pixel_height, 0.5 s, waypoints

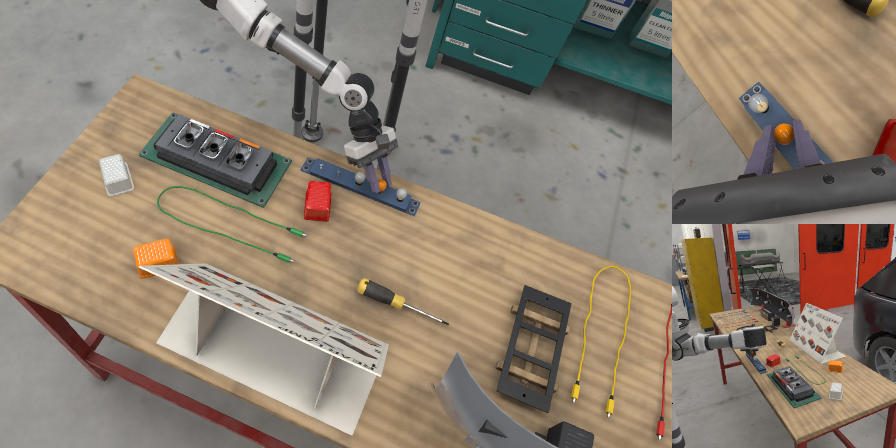R 190 1064 749, 34 82 -46, -80 -1 -60, 24. Base. Camera 1106, 7 86 51, 100 -8 0

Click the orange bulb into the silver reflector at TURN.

R381179056500501500476 B500500500
